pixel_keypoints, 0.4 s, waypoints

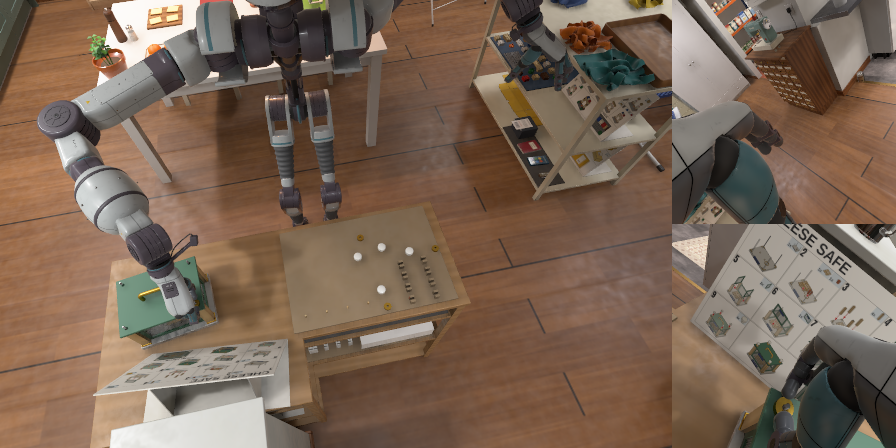R -408 238 1113, 1 41 91, 27 87 -40, 10, tips 24 34 133, 27 72 136, 8 56 79. L 604 -436 1172, 5 51 86, -96 -21 18, 119, tips 22 14 152, 30 -130 154, 6 -130 154. Base. Camera 1210, -4 -52 -86

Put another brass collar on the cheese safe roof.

R351598477365606481368624477t500493501i498511500m500498507 L712232500672281500720290500
